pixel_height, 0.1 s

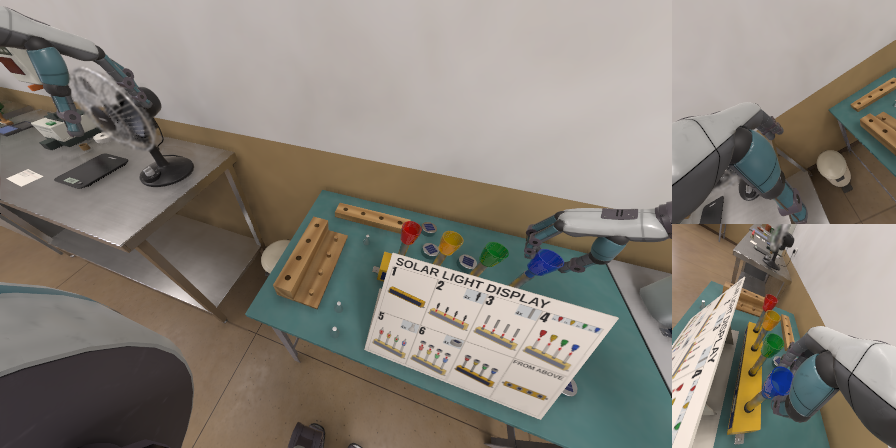R 483 431 278, -2 100 0, -72 -2 69, 38, tips 22 27 153, 34 89 155, 9 82 153. L -462 194 476, 0 100 0, -35 0 -94, 119, tips 21 14 152, 30 -130 154, 6 -130 154. Base. Camera 691, 0 75 66, 100 0 0

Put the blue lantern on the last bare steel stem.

R547257256500500500486t502515497i498487497m500498499 L110111498 B500500500
